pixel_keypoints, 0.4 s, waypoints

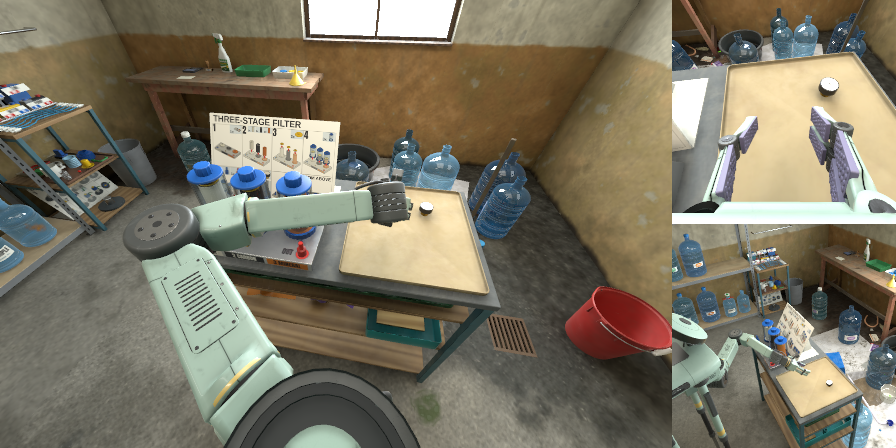R 155 -45 681, 25 -3 97, 94 24 -24, 66. Camera 556, 0 -71 -70

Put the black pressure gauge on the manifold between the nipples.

R597460603578457584607467585
